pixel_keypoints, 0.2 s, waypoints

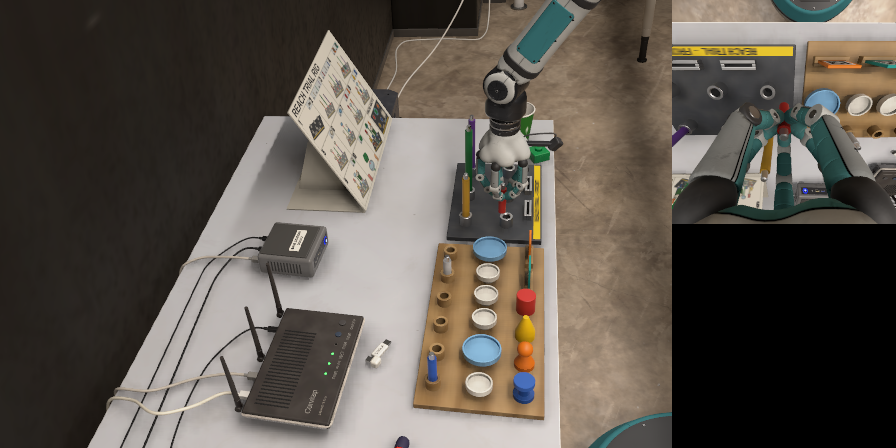R 346 -67 1617, 10 79 60, -91 32 -27, 10, tips 0 -13 145, 12 -4 145, 8 10 145, -8 11 145, -12 -4 145. Base. Camera 1087, -10 -79 -61

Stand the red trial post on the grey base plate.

R670377518673447516664452518t500517489i478507485m486481484r514479483l522508484 B500500500
